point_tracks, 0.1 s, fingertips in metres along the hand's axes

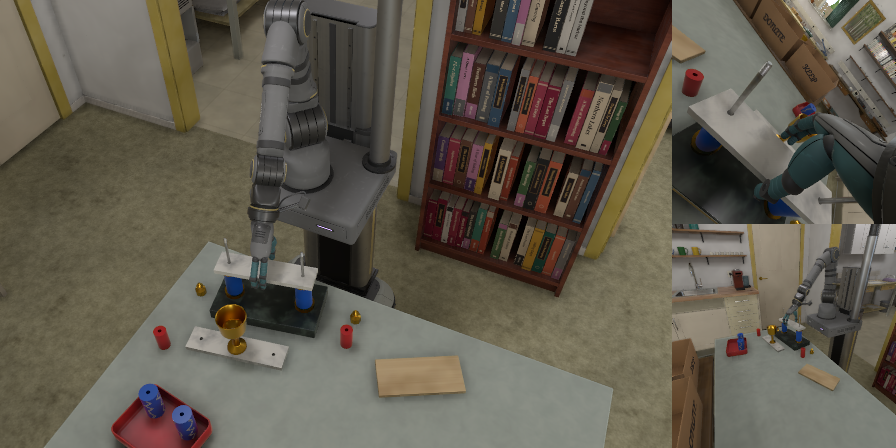R -148 98 1312, 0 69 73, -22 71 -67, 68, tips 13 -1 104, 18 79 105, 3 80 105. Base. Camera 1954, 0 -69 -73
0: (260.4, 231.1, 1.224)
1: (271.2, 253.8, 1.341)
2: (259.0, 285.3, 1.282)
3 thumb: (0.013, -0.001, 0.104)
4 index: (0.018, 0.079, 0.105)
5 middle: (0.003, 0.080, 0.105)
base: (0.000, 0.000, 0.000)

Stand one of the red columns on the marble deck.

0: (259.8, 227.2, 1.216)
1: (270.2, 251.7, 1.330)
2: (258.9, 280.6, 1.276)
3 thumb: (0.013, 0.006, 0.104)
4 index: (0.018, 0.074, 0.105)
5 middle: (0.003, 0.075, 0.105)
